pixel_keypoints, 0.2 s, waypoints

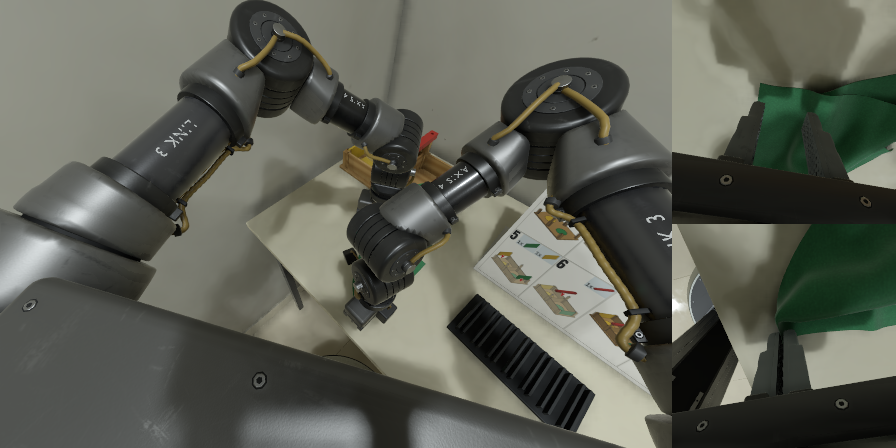R 70 198 552, 0 58 81, 73 -55 40, 2. L 106 21 661, -3 65 76, 95 25 -17, 37. Head 15 55. Camera 593, 0 -58 -82

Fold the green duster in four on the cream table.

R537603499528634502532627497 L546462498549514499528507498
